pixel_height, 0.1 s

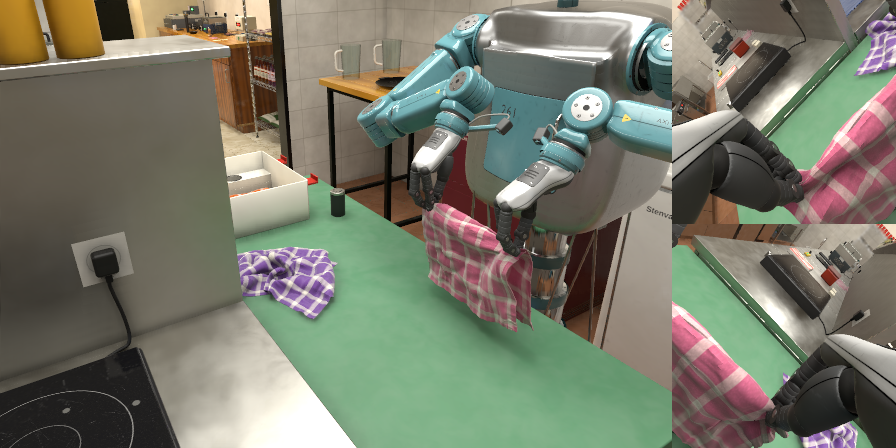R 167 397 896, 0 100 0, -81 0 -59, 0, tips 13 38 125, 17 49 125, 5 49 125. L 270 397 725, 1 100 0, 90 -1 44, 0, tips 15 -38 125, 21 -51 126, 5 -50 125. Base. Camera 601, -1 44 90, 100 3 0

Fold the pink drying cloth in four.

R438201203503500495501t505525491i502485495m500495497 L521241204503501494500t503476490i499516493m500506497 B500500500
